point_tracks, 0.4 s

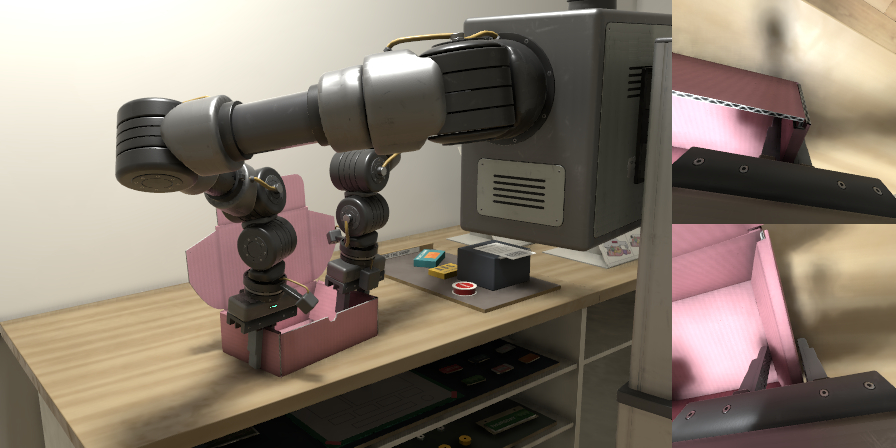R 27 176 1305, -10 94 34, 71 -18 68, 38. L -127 224 1157, -10 94 34, -70 18 -69, 9. Base. Camera 492, -3 -97 -23
0: (356.4, 258.2, 1.264)
1: (338.6, 321.1, 1.285)
2: (360.2, 312.8, 1.325)
10: (263.1, 292.3, 1.117)
11: (251.8, 360.1, 1.147)
12: (265.4, 354.7, 1.167)
base: (0.000, 0.000, 0.000)

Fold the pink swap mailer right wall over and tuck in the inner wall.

0: (360.2, 259.6, 1.271)
1: (345.6, 320.6, 1.299)
2: (360.3, 314.8, 1.326)
10: (263.4, 294.1, 1.118)
11: (254.1, 360.8, 1.152)
12: (263.5, 357.1, 1.165)
